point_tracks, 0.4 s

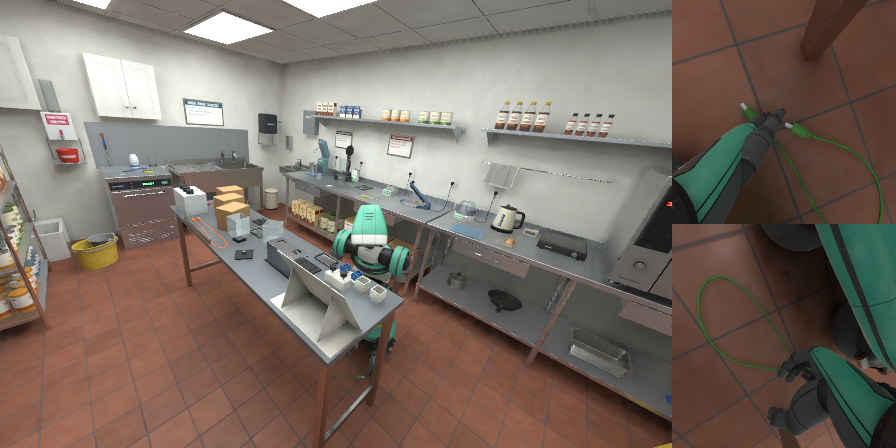R 93 909 1725, -14 90 -42, 31 45 84, 44, tips 15 18 124, 24 76 125, 6 76 125, -10 40 66, -22 39 59. L 190 1014 1783, -83 40 39, -39 -92 10, 28, tips 56 -104 75, 27 -144 97, 7 -150 105, -17 -144 99, -40 -123 85. Base. Camera 1679, 9 -92 -38
0: (350.1, 333.4, 1.776)
1: (347.0, 351.8, 1.699)
2: (349.4, 351.9, 1.752)
3: (0.015, 0.018, 0.124)
4: (0.024, 0.076, 0.125)
5: (0.006, 0.076, 0.125)
6: (-0.010, 0.040, 0.066)
7: (-0.022, 0.039, 0.059)
10: (375.8, 359.2, 1.736)
11: (359.7, 358.9, 1.785)
12: (362.4, 365.3, 1.780)
13: (0.056, -0.104, 0.075)
14: (0.027, -0.144, 0.097)
15: (0.007, -0.150, 0.105)
16: (-0.017, -0.144, 0.099)
17: (-0.040, -0.123, 0.085)
base: (0.000, 0.000, 0.000)

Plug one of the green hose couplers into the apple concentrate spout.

0: (350.1, 333.5, 1.776)
1: (347.0, 352.0, 1.698)
2: (349.4, 352.0, 1.752)
3: (0.015, 0.017, 0.124)
5: (0.006, 0.076, 0.126)
7: (-0.021, 0.039, 0.060)
10: (375.9, 359.4, 1.736)
11: (359.5, 357.9, 1.784)
12: (361.8, 364.6, 1.780)
15: (0.000, -0.153, 0.101)
16: (-0.017, -0.144, 0.098)
17: (-0.039, -0.123, 0.085)
